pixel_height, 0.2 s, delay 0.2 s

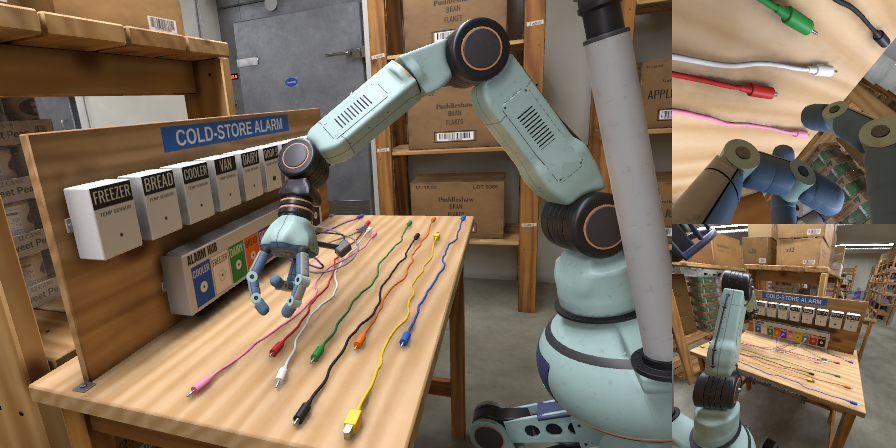R -115 301 642, -20 82 -54, -28 -58 -76, 34, tips 0 29 102, 20 11 147, -20 11 147. Base. Camera 371, -2 26 97, 100 8 0

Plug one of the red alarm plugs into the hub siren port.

R278311063500499500499t500500500i500500500m500500500
